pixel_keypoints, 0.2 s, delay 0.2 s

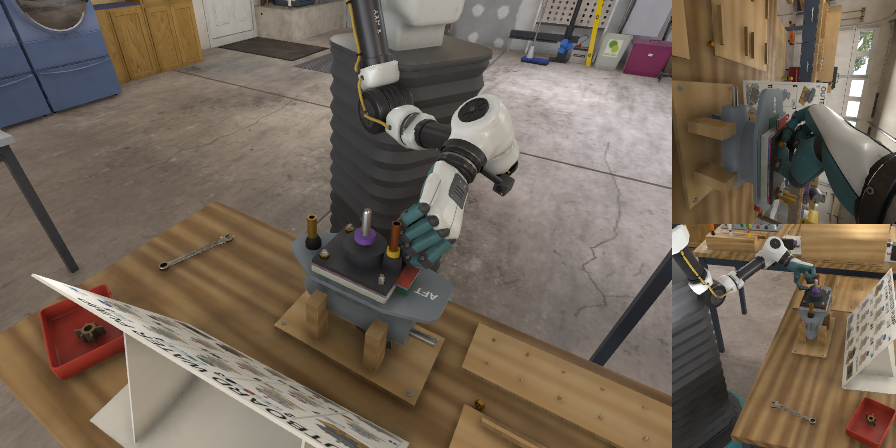R 89 39 548, -72 57 39, 5 61 -79, 1, tips 17 35 106, 21 58 108, 7 43 68, -10 40 61, -21 39 55. Base. Camera 562, 1 -79 -61

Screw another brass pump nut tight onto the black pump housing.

R620451542556533499566550493t500496500i498504500m500500502r501500501l500500501 B500500500
